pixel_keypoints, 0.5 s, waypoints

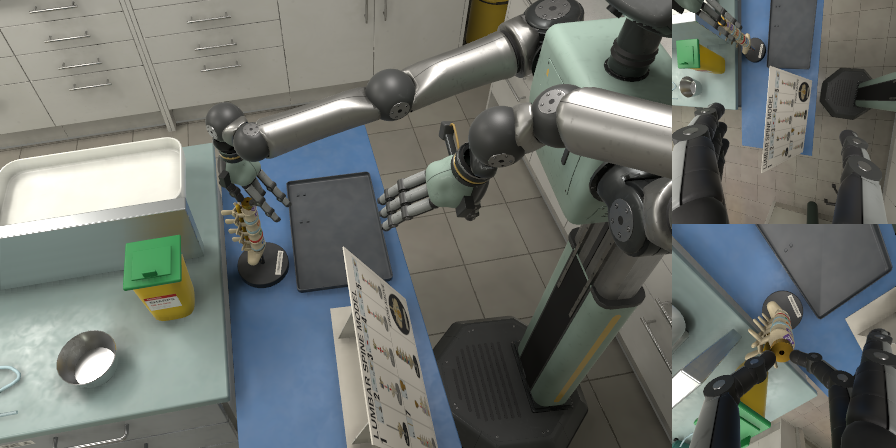R -204 -57 1303, 5 61 79, 90 31 -30, 15, tips 0 -19 144, 23 94 136, 0 14 145, -23 91 138. L 152 -19 933, -24 39 89, 97 2 25, 126, tips 0 76 145, 23 -74 147, 0 -74 147, -23 -74 147. Base. Camera 1274, -4 -61 -79

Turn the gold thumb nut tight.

R400407500403457501418466499t500495501i500503498m500506501r500508493 L623429501632482501550479501 B500500500
